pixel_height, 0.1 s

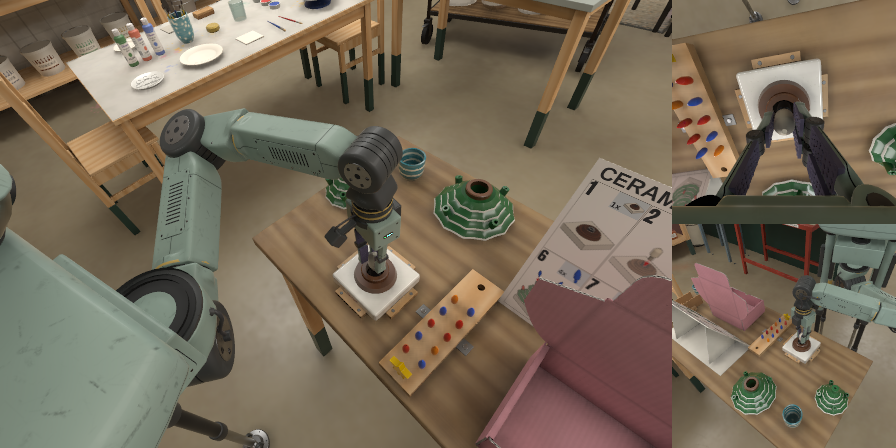R 10 561 359, 0 100 0, -52 0 86, 23. Base. Camera 650, -9 78 62, 99 11 0

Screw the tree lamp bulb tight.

R374257089500553500497 B500500500
